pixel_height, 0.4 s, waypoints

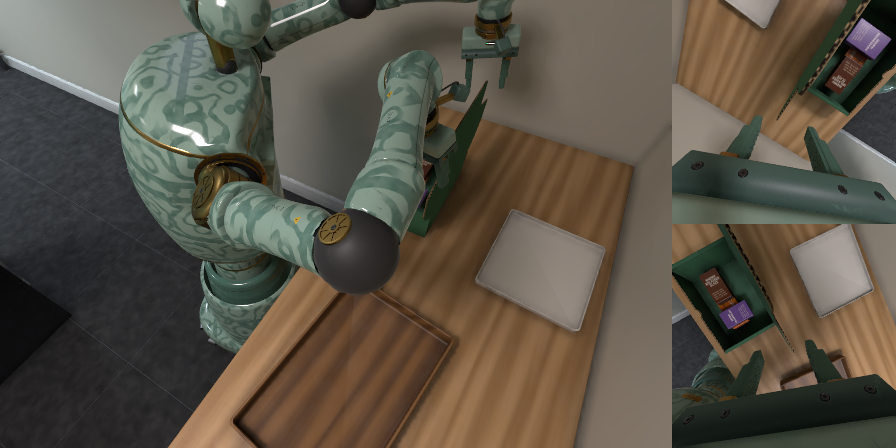R 152 539 510, 28 96 5, 66 -15 -74, 58. L 320 538 786, 15 99 -1, -96 15 23, 60. Base. Camera 794, -3 81 59, 100 4 0

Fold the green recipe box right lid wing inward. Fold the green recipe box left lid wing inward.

R424188208481505522500 L478100206501500500500 B500500500
